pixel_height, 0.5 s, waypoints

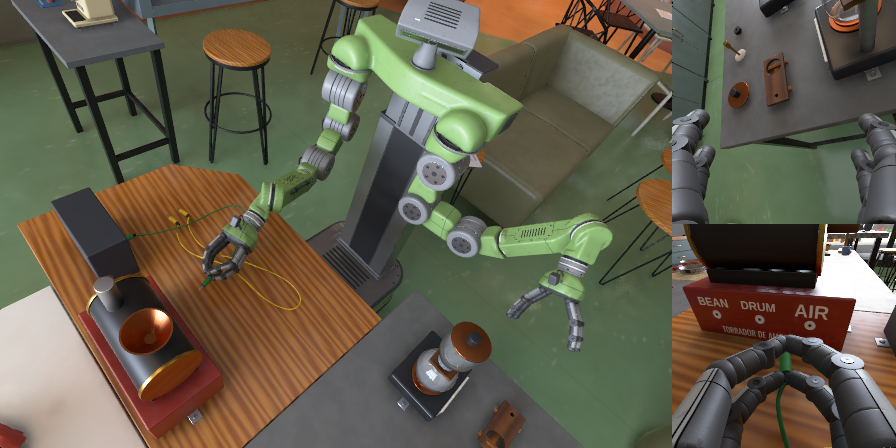R -152 860 499, -48 29 -83, -86 0 51, 0, tips 18 -3 146, 18 6 147, -18 10 147, -18 -7 146. L 653 767 375, -26 70 -66, -50 49 71, 126, tips 18 74 147, 18 -74 147, -18 -74 147, -18 74 147. Base. Camera 942, 15 77 62, 98 -19 0

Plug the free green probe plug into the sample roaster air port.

R201275068500531501500t500534475i500452457m500453461r500547460 L541328175 B500500500
